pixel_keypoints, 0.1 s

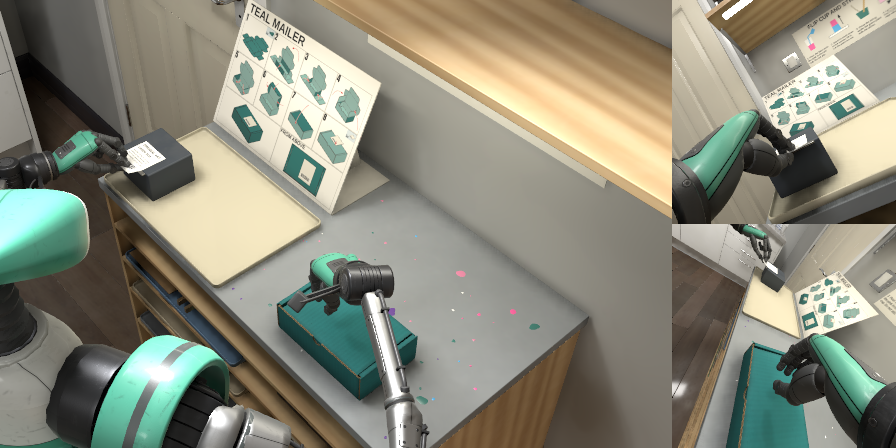R -18 132 1484, -6 62 78, -37 -74 56, 14, tips 15 33 124, 21 62 125, 4 62 125, -13 63 122, -28 65 109. L -442 -126 1799, 66 23 71, -50 84 20, 0, tips 15 -39 124, 24 -50 126, 6 -53 125, -10 -40 60, -21 -40 54. Base. Camera 2083, 1 -71 -70

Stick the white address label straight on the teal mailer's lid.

R492553500493628499484600501t500500500i500500500m500500500r500501500l500500500 L235383501284415501289402501t501487495i497507497m499505498r500499498l500500499 B500500500
